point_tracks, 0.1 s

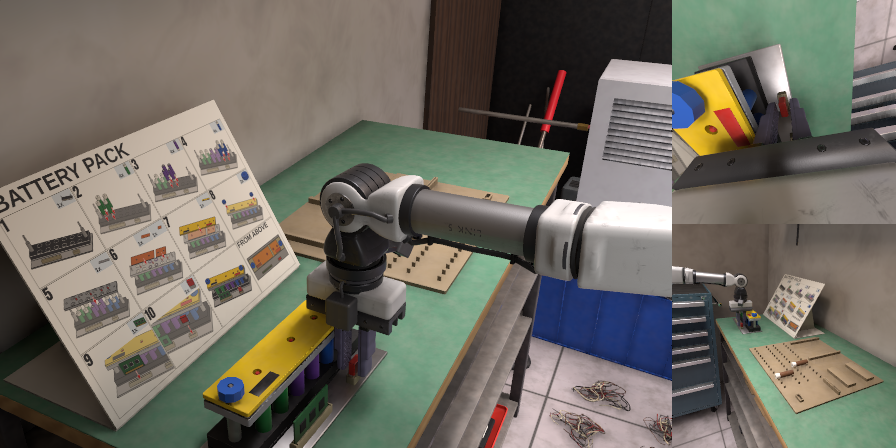R 23 172 818, 0 90 45, 87 22 -45, 18. Base. Camera 557, 0 -89 -45
0: (355.0, 278.1, 0.764)
1: (340.3, 355.6, 0.826)
2: (366.9, 365.2, 0.809)
base: (0.000, 0.000, 0.000)

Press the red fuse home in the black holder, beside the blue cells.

0: (355.1, 273.6, 0.762)
1: (338.6, 351.1, 0.825)
2: (368.9, 361.9, 0.806)
